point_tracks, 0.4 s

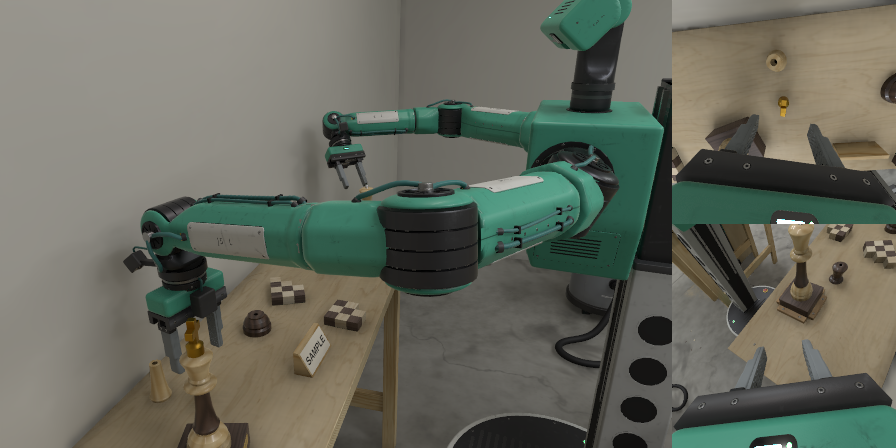R 57 -122 1456, 30 88 -36, -92 17 -37, 50. L -216 198 763, 5 94 34, 54 -31 78, 68. Camera 553, -2 -93 -36
0: (341.6, 148.3, 1.499)
1: (364.5, 180.2, 1.469)
2: (343.3, 183.4, 1.443)
10: (184.3, 280.9, 0.722)
11: (217.1, 336.1, 0.798)
12: (173.8, 365.3, 0.729)

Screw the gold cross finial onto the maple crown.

0: (341.6, 148.3, 1.499)
1: (364.6, 180.2, 1.469)
2: (343.4, 183.4, 1.443)
10: (184.9, 285.7, 0.721)
11: (213.7, 339.3, 0.800)
12: (174.3, 370.3, 0.727)
